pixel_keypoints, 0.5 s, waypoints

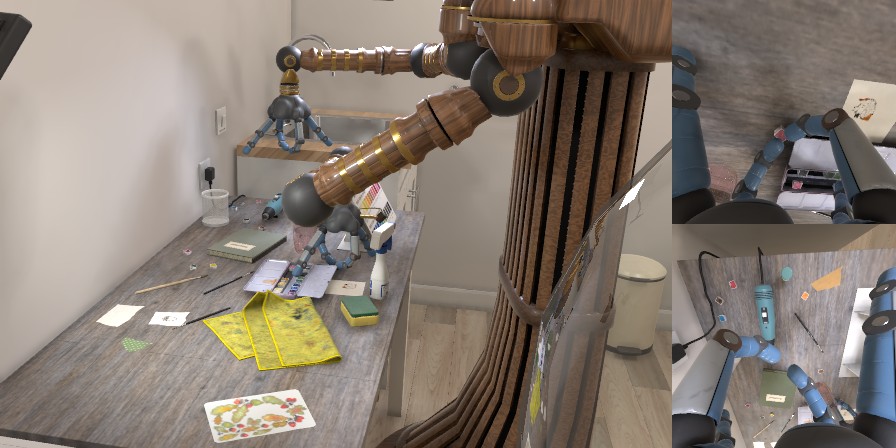R -146 -226 2285, -2 95 32, 51 29 -81, 21, tips 0 -20 163, 144 0 160, 0 20 163, -146 0 157. L 0 112 1948, -7 96 28, 70 25 -67, 9, tips 0 15 163, 140 0 162, 0 -14 163, -139 0 163. Base. Camera 749, 3 -95 -33

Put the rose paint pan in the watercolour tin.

R453334500t500500499i504500496m500500500r499500500 L497484491497551493492547490t500498499i497500502m500503498r502500501 B500500500
